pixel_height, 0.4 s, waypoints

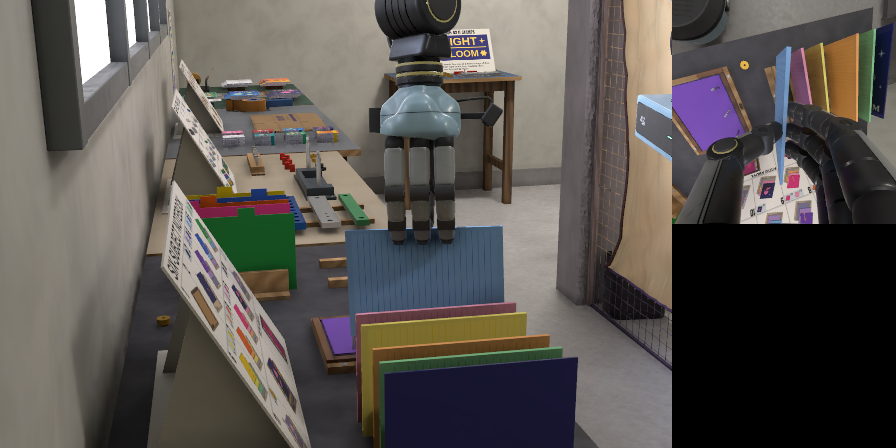R 104 292 1083, 1 98 -20, -15 -20 -97, 0, tips 0 -13 175, 30 10 178, 0 10 178, -30 10 178. Camera 526, -1 26 97, 100 2 0

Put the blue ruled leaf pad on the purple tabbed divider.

R410193257478562480500t500520490i500490496m500490496r500490496
